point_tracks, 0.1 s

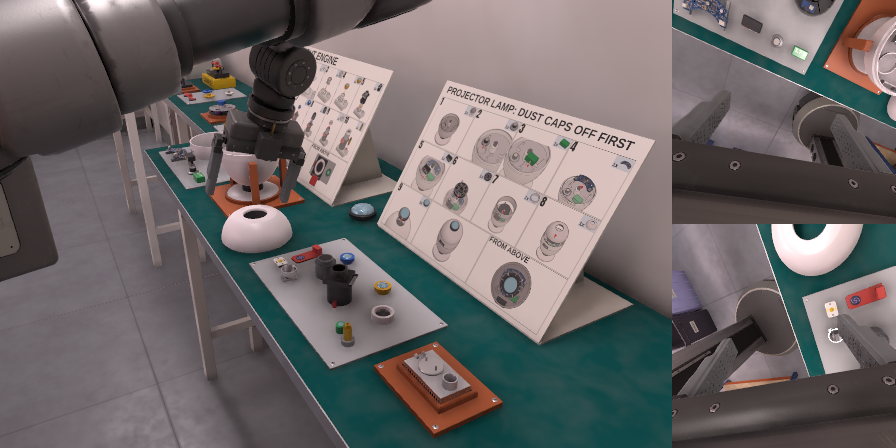R -138 -54 892, -30 82 48, 90 9 42, 110. L -373 -304 1221, 2 90 44, 63 33 -70, 110. Camera 1315, -2 -90 -45
0: (266.5, 120.2, 0.834)
1: (207.0, 184.2, 0.865)
2: (286.4, 193.4, 0.919)
10: (154.3, 25.0, 1.168)
11: (176.3, 87.9, 1.176)
12: (151.3, 78.5, 1.267)

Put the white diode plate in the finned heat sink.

0: (263.4, 114.4, 0.839)
1: (216.5, 189.1, 0.867)
2: (295.2, 185.4, 0.921)
10: (154.3, 24.6, 1.167)
11: (176.4, 87.6, 1.175)
12: (151.4, 78.2, 1.266)
